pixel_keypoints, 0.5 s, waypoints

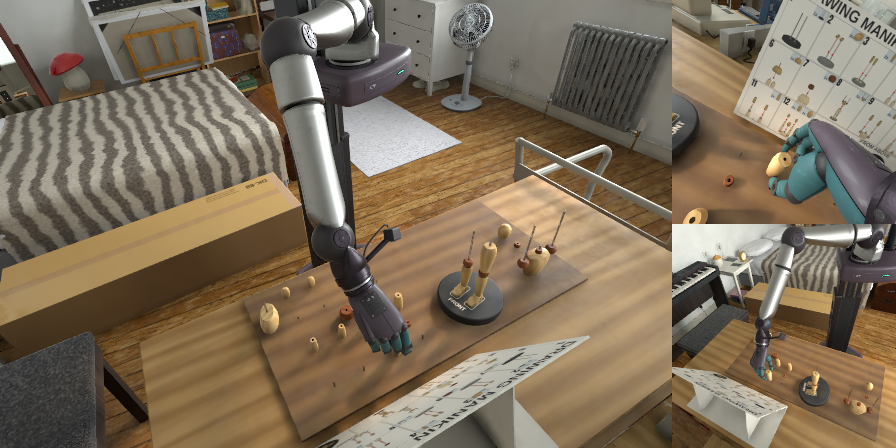R 115 221 748, 27 67 69, 46 54 -71, 26, tips 15 18 124, 15 75 126, 6 44 74, -10 40 66, -21 39 59. Base. Camera 721, -8 -76 -64

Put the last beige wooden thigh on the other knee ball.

R547620501553659497564681505t500506500i500493500m500500500r500500500l500500500
